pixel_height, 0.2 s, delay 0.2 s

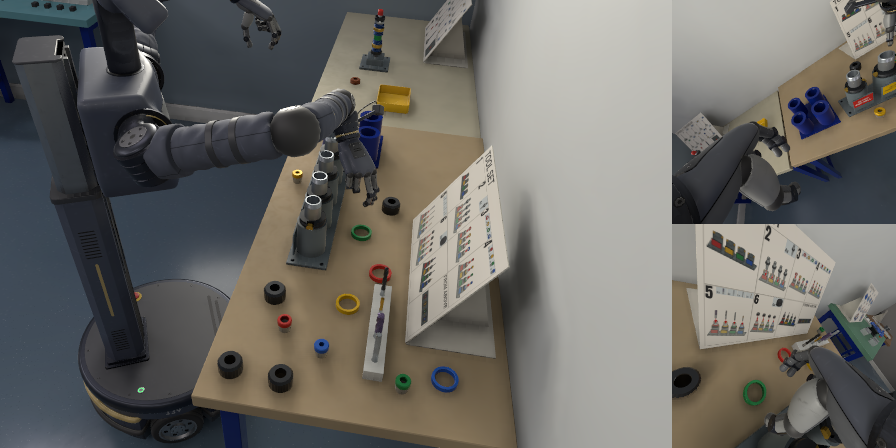R 109 809 1083, -1 100 0, 49 0 -87, 63, tips 15 8 124, 24 86 125, 6 86 125, -10 40 66, -21 39 59. L -184 634 1551, 0 100 0, -100 0 -5, 46, tips 15 -16 124, 24 -77 125, 6 -78 125, -10 -40 66, -21 -39 59. Base. Camera 937, 4 65 76, 100 -6 0

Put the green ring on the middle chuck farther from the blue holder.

R361216057500520499501t500499500i500500500m500500500r500500500l500500500 L260043303500500500501t500500500i500500500m500500500r500500500l501500500
